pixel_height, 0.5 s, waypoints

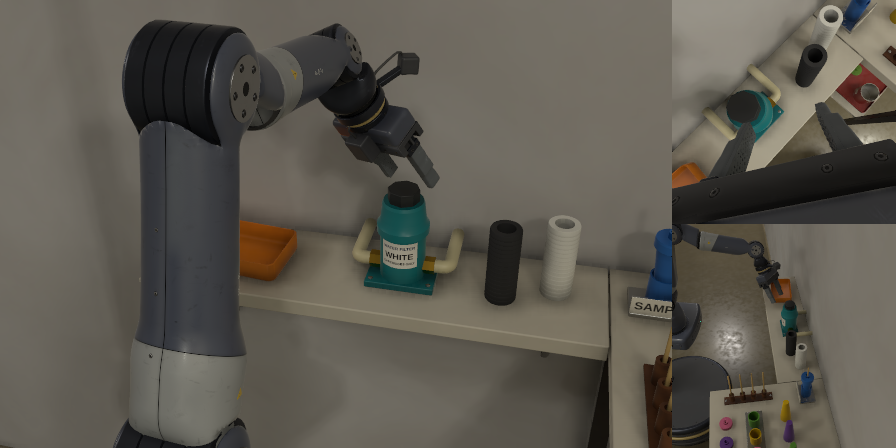R 86 558 995, 48 85 23, 66 -18 -73, 70. Camera 789, -2 54 84, 100 3 0

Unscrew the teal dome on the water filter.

R403162227518567537500
